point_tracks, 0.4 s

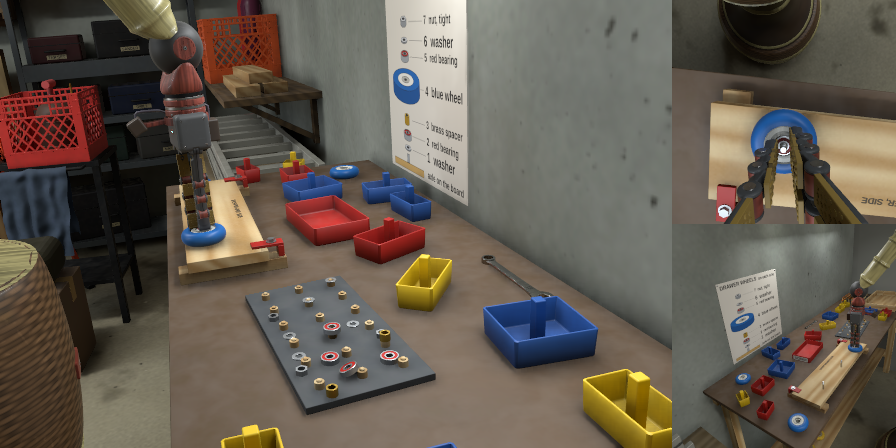R -228 -11 1057, 8 95 31, -40 -26 88, 12. Base. Camera 387, -7 -95 -31
0: (190.2, 146.7, 1.019)
1: (202.8, 218.8, 1.043)
2: (198.7, 214.0, 1.071)
base: (0.000, 0.000, 0.000)

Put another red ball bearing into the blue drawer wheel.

0: (194.0, 133.1, 1.006)
1: (206.7, 207.3, 1.023)
2: (201.6, 201.3, 1.062)
